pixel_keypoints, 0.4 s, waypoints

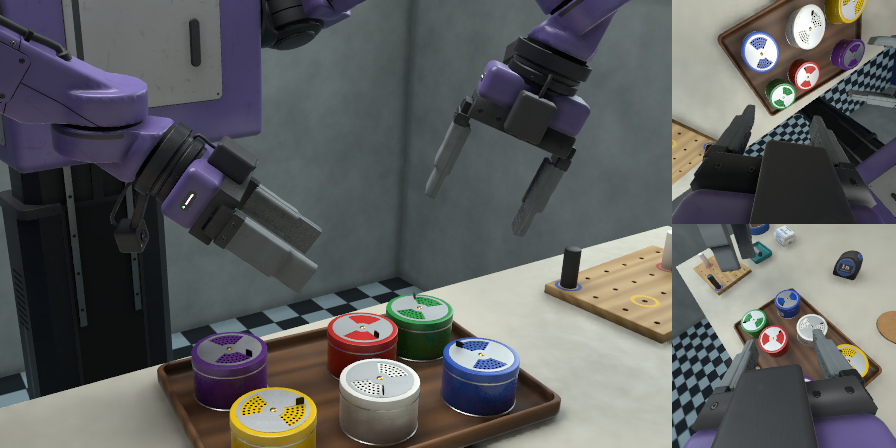R -32 26 658, 81 56 18, -2 34 -94, 79. L 136 -21 696, -37 85 37, -91 -40 1, 79. Camera 389, 2 -94 -34

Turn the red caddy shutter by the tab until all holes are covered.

R319400461441491465430552460 L709286502602428502697491502
